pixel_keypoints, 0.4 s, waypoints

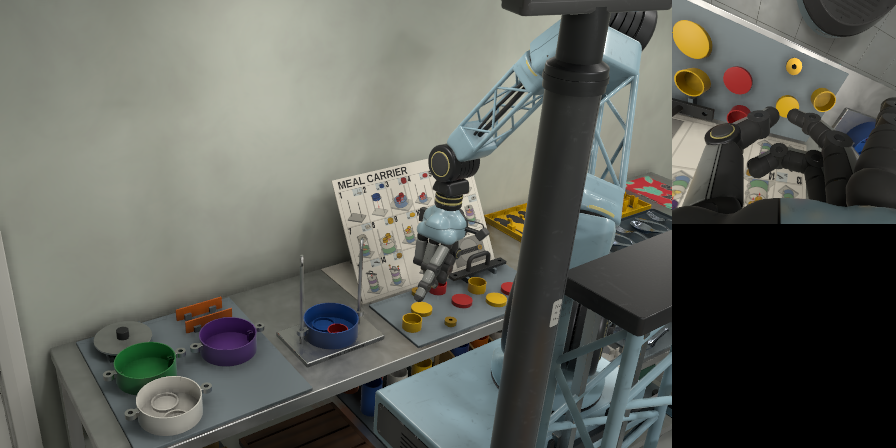R 230 120 1707, -7 91 40, -63 27 -72, 10, tips 0 -19 176, 30 123 158, 0 15 178, -30 -26 119. Base. Camera 972, 2 -89 -45

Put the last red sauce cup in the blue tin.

R603492543600557543593566540t500500500i500500500m500501500r500500500 B500500500
